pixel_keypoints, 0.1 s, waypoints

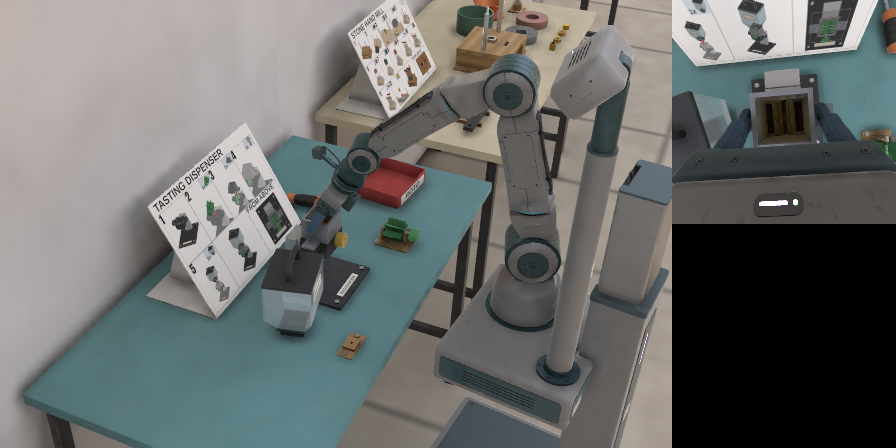R -35 -13 2030, -43 61 67, 43 -51 74, 82. Base. Camera 2092, 0 -82 -57

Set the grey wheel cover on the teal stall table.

R507441500479498509488481491 B500500500
